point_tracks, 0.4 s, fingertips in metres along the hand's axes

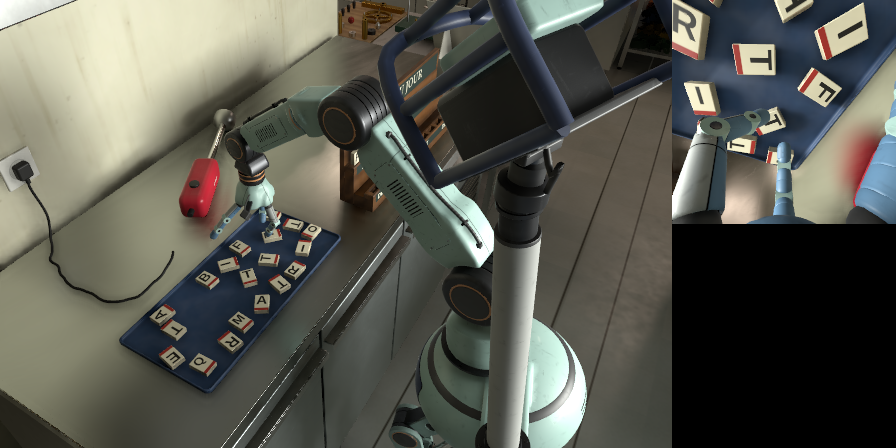R -190 8 1381, 2 75 66, -81 -38 45, 100, tips 0 -27 146, 98 57 127, -29 17 147. Base. Camera 971, -1 -75 -66
0: (252.9, 187.9, 1.302)
1: (276.9, 235.6, 1.354)
2: (240.6, 217.3, 1.408)
3 thumb: (0.000, -0.027, 0.146)
4 index: (0.098, 0.057, 0.127)
5 middle: (-0.029, 0.017, 0.147)
base: (0.000, 0.000, 0.000)

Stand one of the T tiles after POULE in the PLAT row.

0: (253.2, 189.1, 1.304)
1: (277.0, 236.7, 1.357)
2: (240.8, 218.3, 1.410)
4 index: (0.097, 0.056, 0.126)
5 middle: (-0.029, 0.018, 0.146)
